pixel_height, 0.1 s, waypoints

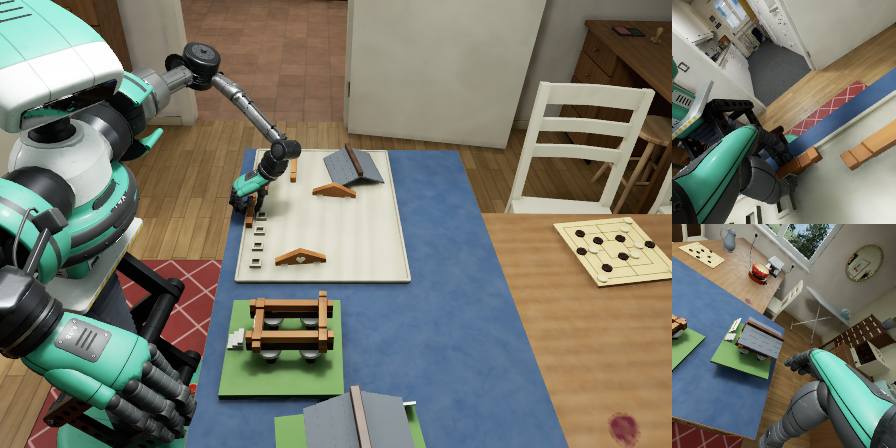R -204 514 309, 0 100 0, 99 0 -13, 96, tips 15 -12 123, 21 106 124, 4 106 125, -13 107 122, -28 104 102. L -210 891 1117, 0 100 0, 100 0 3, 20, tips 15 -30 125, 24 -65 126, 6 -65 125, -10 -41 66, -22 -39 59. Base. Camera 915, 2 64 76, 100 -3 0

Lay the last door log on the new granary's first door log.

R133398401500500501500 L249206027501500499482t501483494i498510497m499509497r500500498l501500498 B500499500
